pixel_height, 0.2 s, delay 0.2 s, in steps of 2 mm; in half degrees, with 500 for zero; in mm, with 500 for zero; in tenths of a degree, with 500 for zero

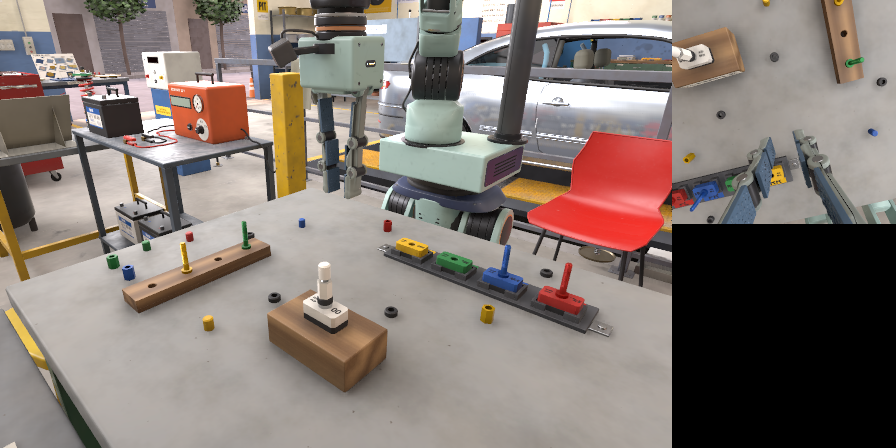R 7 174 565, 1 100 0, -73 1 68, 27. Base. Camera 1201, 0 39 92, 100 1 0

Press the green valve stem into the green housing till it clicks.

R276177510500500501500
